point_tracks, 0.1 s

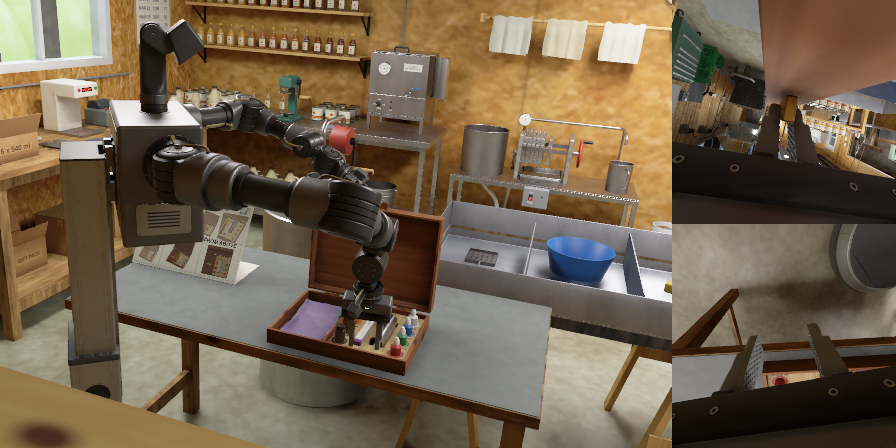R 67 276 1480, -5 91 40, -98 -12 15, 50. L 131 -69 1946, 78 62 -13, 34 -24 91, 10. Base. Camera 924, 6 -94 -32
0: (366.9, 296.5, 1.431)
1: (378.3, 343.1, 1.474)
2: (348.7, 338.8, 1.485)
10: (347.3, 176.7, 1.961)
11: (379.0, 199.4, 1.959)
12: (376.2, 201.5, 1.932)
base: (0.000, 0.000, 0.000)

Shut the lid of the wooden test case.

0: (366.8, 296.4, 1.431)
1: (378.3, 343.0, 1.474)
2: (348.7, 338.7, 1.485)
10: (342.7, 179.2, 1.923)
11: (375.5, 201.4, 1.925)
12: (372.9, 204.3, 1.902)
